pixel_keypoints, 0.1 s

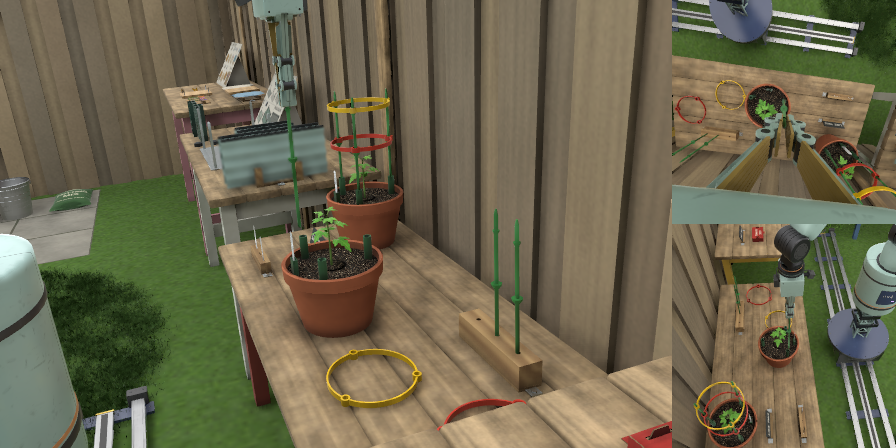R -106 -277 1282, 8 93 35, -31 -30 90, 6. Base. Camera 699, -8 -93 -35

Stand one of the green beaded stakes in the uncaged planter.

R445223501452310503450308499 B500500500
